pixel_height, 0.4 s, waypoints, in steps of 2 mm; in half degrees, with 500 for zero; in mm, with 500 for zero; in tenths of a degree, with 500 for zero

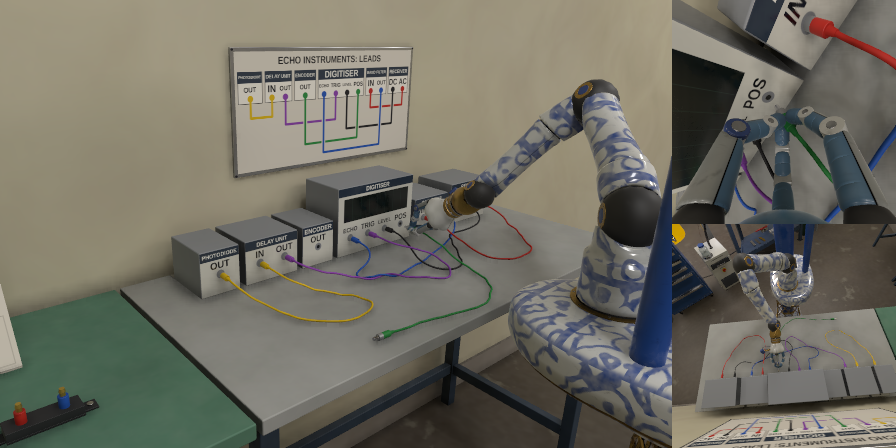R 231 518 1496, -52 57 64, 37 82 -44, 4, tips 0 -6 145, 12 4 146, -11 4 146. Base. Camera 1435, 1 33 95, 100 -2 0

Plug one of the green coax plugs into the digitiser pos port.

R411224459503500501496t500506497i476494486m523495486 B500500500
